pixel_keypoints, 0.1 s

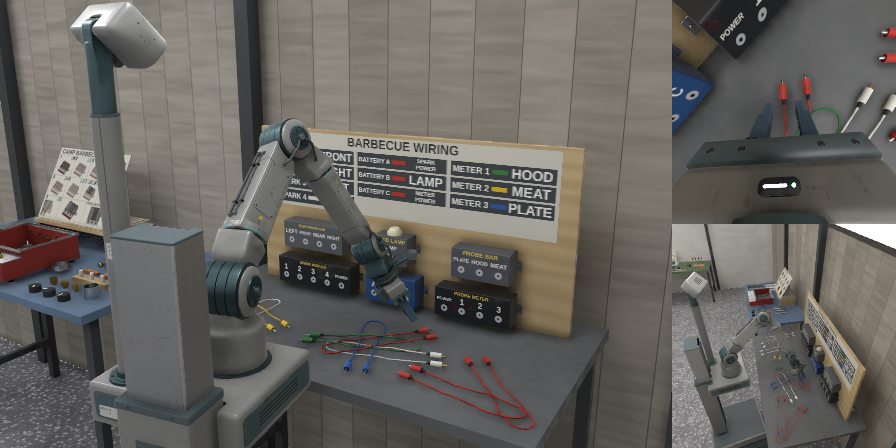R 196 237 1800, 51 78 35, 23 27 -93, 32. Camera 773, -2 -96 -27

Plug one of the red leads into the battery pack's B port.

R552584502
